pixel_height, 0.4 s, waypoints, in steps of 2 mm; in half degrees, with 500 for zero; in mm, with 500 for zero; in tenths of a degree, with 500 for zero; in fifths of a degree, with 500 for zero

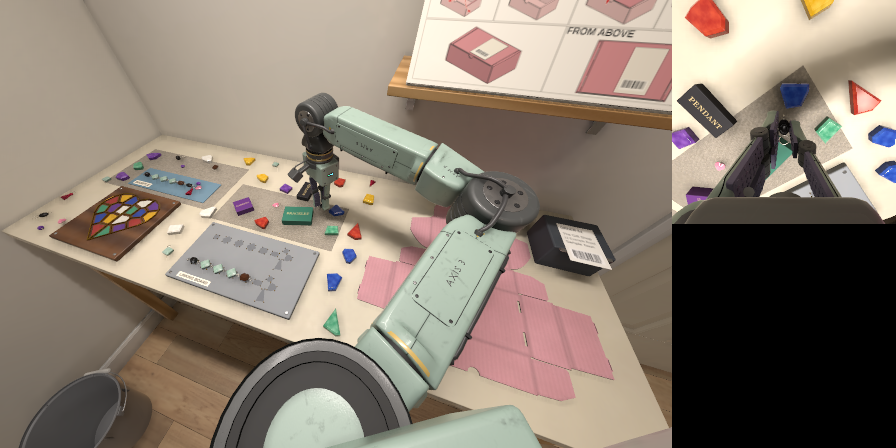R -37 457 489, 1 100 1, 59 0 -81, 14. Base. Head -11 49. Camera 1291, 0 75 66, 100 0 0

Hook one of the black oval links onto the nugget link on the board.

R304217421499424500497
